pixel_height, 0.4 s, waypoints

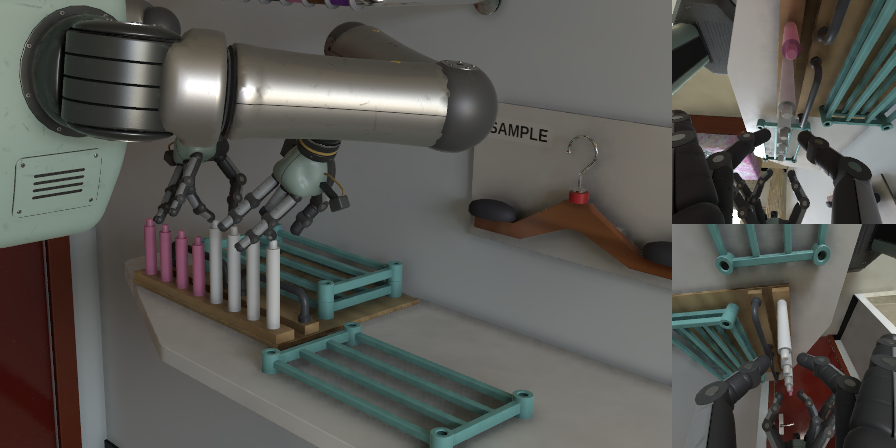R -71 402 1412, -31 89 33, -74 -1 -67, 30, tips 0 -25 144, 23 101 131, 0 22 146, -23 101 131. L -182 404 1528, 31 89 -33, 73 -1 68, 30, tips 0 25 145, 23 -101 131, 0 -23 147, -23 -101 130. Base. Camera 593, 0 27 96, 100 -2 0

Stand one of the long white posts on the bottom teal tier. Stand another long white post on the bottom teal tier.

R278249154500500500501t500500500i500502498m500501500r500502498 L227231155500500500500t500500500i500498498m500500499r500498498 B500500500
